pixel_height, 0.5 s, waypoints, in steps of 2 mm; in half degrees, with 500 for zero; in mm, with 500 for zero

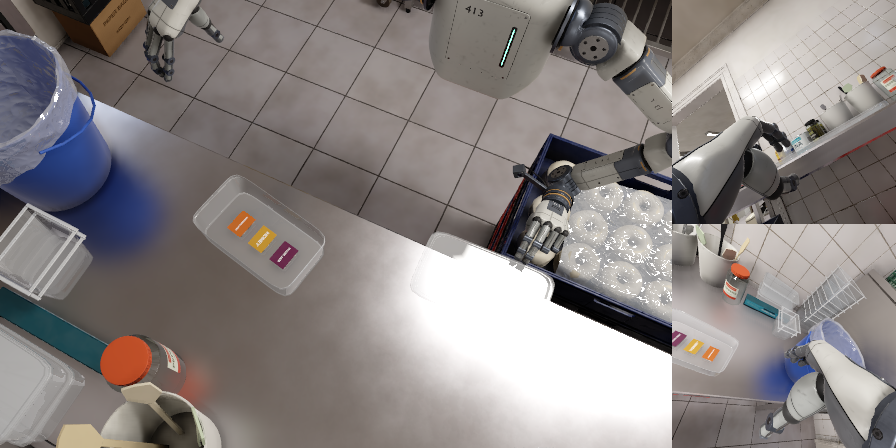R -283 741 657, 0 100 0, -73 0 -68, 96, tips 15 -12 123, 21 106 124, 4 106 125, -13 107 122, -28 104 102. L 350 1067 390, -49 40 -77, 17 92 36, 41, tips 15 -19 124, 24 -75 126, 6 -75 125, -10 -40 67, -21 -39 60. Camera 1926, -3 92 40, 100 4 0

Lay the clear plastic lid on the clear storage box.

R191054592 L514268430500499500485t500492500i500507500m500506500r499500499l500500500
